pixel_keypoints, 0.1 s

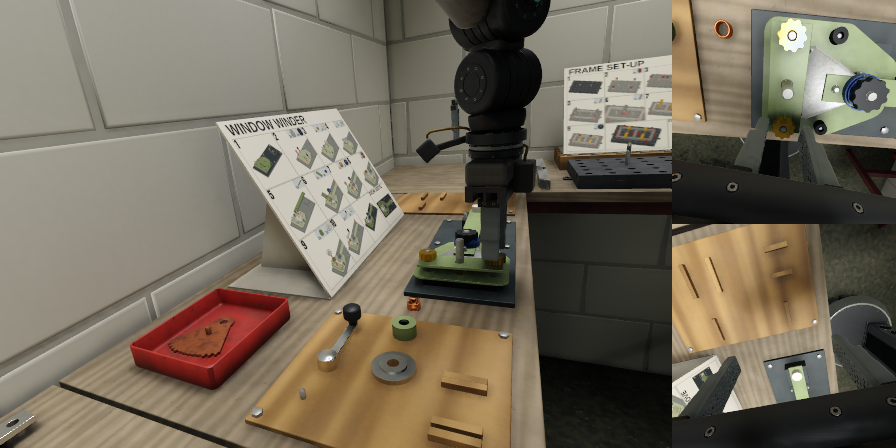R 324 -193 830, 11 95 29, 90 3 -43, 100. L 213 29 508, 11 95 29, 54 -30 79, 33. Base. Camera 1126, -11 -95 -29

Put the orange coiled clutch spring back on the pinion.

R645282500 L648355471648486477645505468 B500500500
